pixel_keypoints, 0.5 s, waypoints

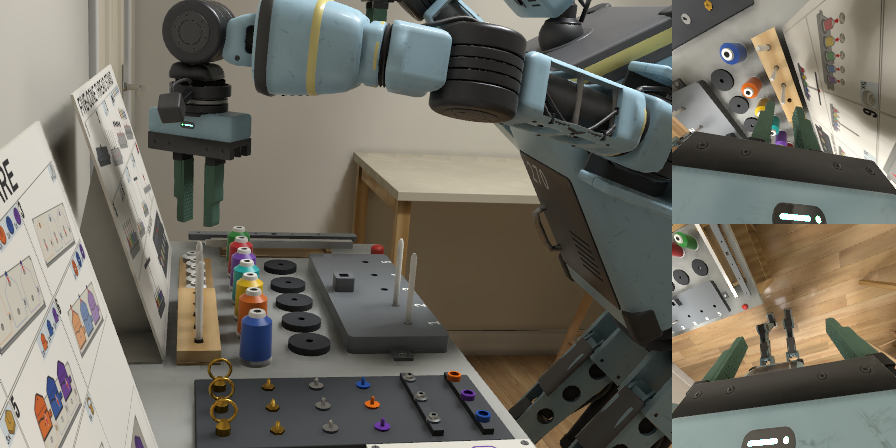R 66 -315 1410, -7 97 25, -7 -25 96, 110. L -162 -13 944, -6 96 26, -91 -16 39, 26. Base. Camera 383, 7 -97 -25

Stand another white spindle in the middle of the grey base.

R542134500 L364418520346560519379570519 B500500500
